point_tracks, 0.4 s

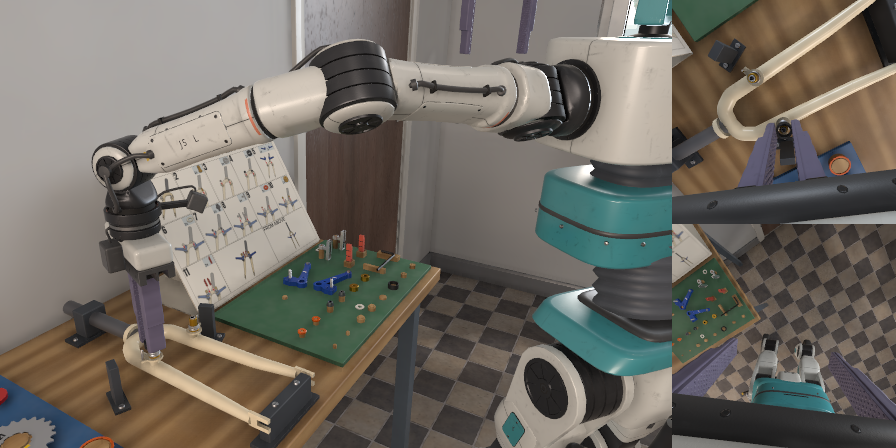R 325 -361 1033, -1 93 37, 94 -12 32, 128. L -266 163 728, -1 93 37, 62 30 -72, 21. Base. Camera 513, 1 -93 -37
0: (501.4, -18.1, 0.989)
1: (462.6, 46.8, 1.009)
2: (523.1, 46.6, 1.057)
10: (139.8, 261.4, 0.683)
11: (156.2, 342.9, 0.713)
12: (145.9, 329.8, 0.743)
base: (0.000, 0.000, 0.000)

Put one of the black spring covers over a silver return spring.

10: (140.5, 265.9, 0.686)
11: (154.0, 343.4, 0.723)
12: (149.0, 337.0, 0.737)
